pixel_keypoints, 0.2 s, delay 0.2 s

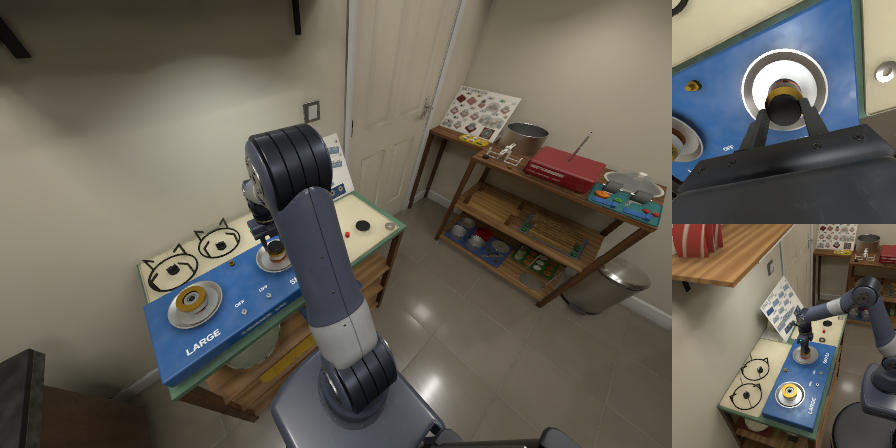R -210 67 762, -1 71 71, 81 -41 42, 46. Base. Camera 729, 0 -71 -71

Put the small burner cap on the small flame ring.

R431493510431535512445525506 B500500500
